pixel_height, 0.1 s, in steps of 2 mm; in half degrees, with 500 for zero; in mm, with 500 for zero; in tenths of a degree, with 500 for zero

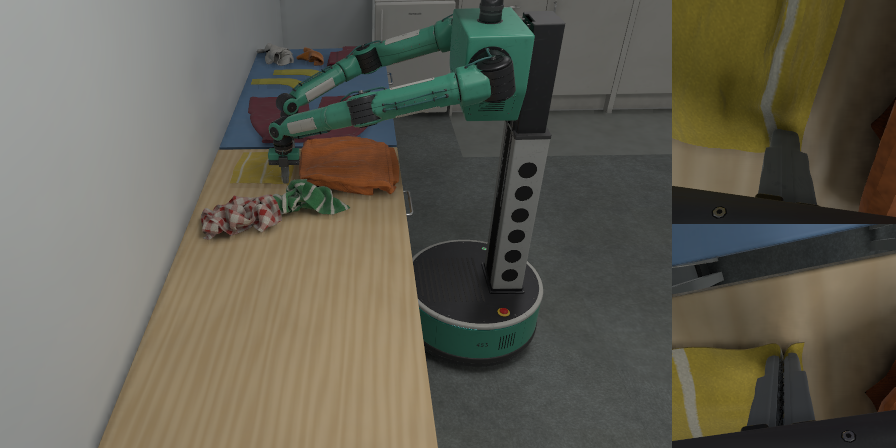R -211 1103 2120, 0 100 -2, 100 0 -3, 2. L -218 1103 1910, -1 100 0, 100 1 -2, 0. Base. Camera 1896, -2 57 82, 100 3 0

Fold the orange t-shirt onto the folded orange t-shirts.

R290153395500500500498 L284179395500500500500 B500500500
